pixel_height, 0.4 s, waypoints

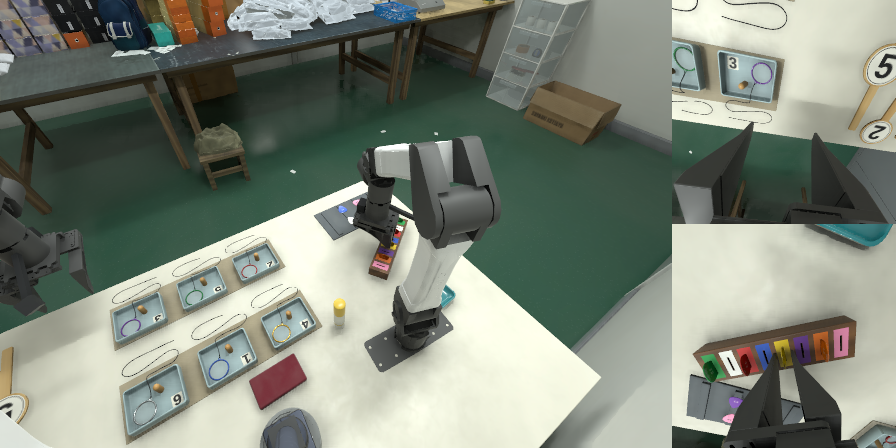R 140 603 488, -1 100 -1, -40 -1 -92, 18. L -520 515 278, -3 100 5, -86 0 -51, 75. Camera 644, 0 74 68, 100 0 0

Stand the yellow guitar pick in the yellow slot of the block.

R391229088500500499538 L065297129
